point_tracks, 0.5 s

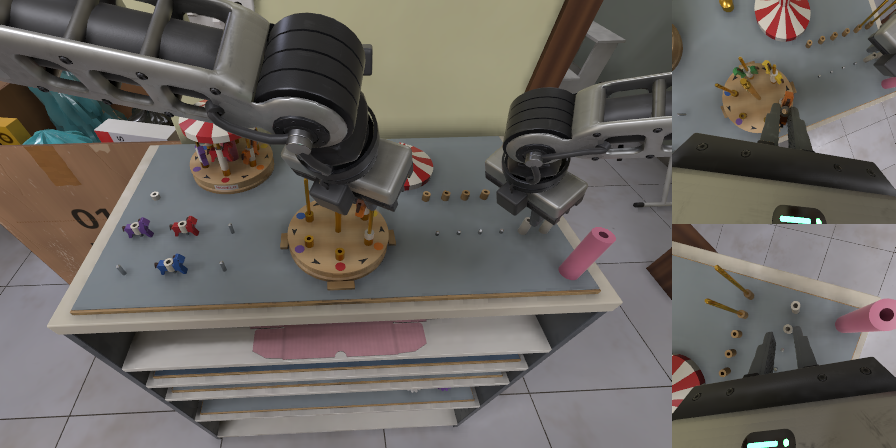R 296 -20 511, 42 38 83, 54 63 -56, 26. L 34 -33 400, 24 25 94, 87 37 -32, 12. Base. Head -2 48. Camera 431, 0 -67 -74
0: (531.8, 170.5, 0.412)
1: (513.6, 201.4, 0.524)
2: (538.9, 219.2, 0.498)
10: (341.2, 150.4, 0.288)
11: (375.3, 200.3, 0.395)
12: (351.4, 191.2, 0.405)
base: (0.000, 0.000, 0.000)
head: (-0.027, 0.838)

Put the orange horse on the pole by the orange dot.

0: (539.3, 172.6, 0.415)
1: (519.8, 202.9, 0.526)
2: (545.3, 220.6, 0.501)
10: (356.1, 151.3, 0.291)
11: (380.7, 198.1, 0.401)
12: (365.7, 192.9, 0.407)
head: (-0.029, 0.838)
